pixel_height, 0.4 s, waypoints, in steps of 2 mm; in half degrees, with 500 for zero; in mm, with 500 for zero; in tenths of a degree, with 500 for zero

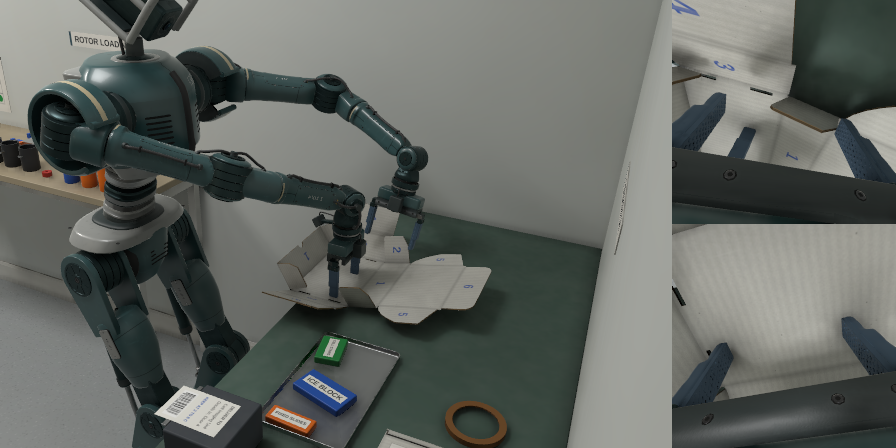R 42 778 1298, -1 100 0, 43 0 90, 110. L 157 721 1424, -22 97 -14, 88 13 -45, 110. Base. Camera 1592, 1 44 90, 100 -3 0

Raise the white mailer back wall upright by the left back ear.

R343285400501499501501 L377227446510500497500 B500500500
